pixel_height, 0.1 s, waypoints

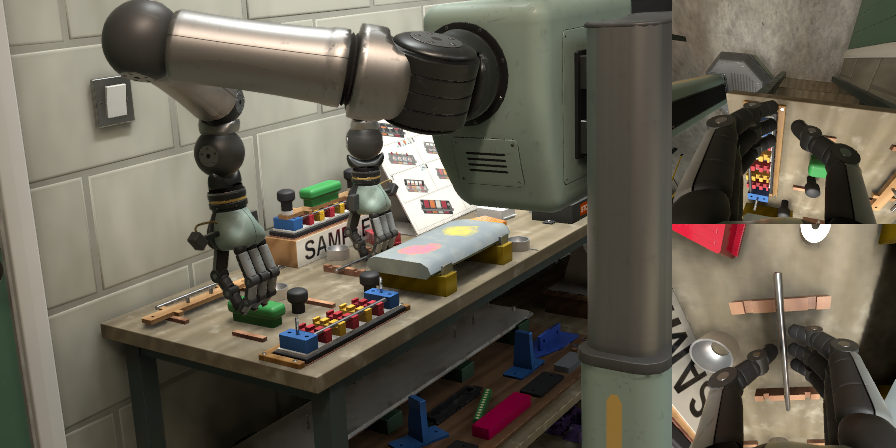R 35 561 1959, -1 100 0, 80 1 -60, 11, tips 0 -16 144, 23 14 146, 0 12 146, -23 14 147. L -173 480 1449, 9 99 -7, -80 11 60, 16, tips 0 18 145, 23 -16 146, 0 -16 147, -23 -16 146. Base. Camera 585, -2 25 97, 100 6 0

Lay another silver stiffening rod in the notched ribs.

R369251023500500500494t500504500i500495500m500496500r500495500 L212299112508500511501t500500500i500501500m500500500r500500500 B500500500
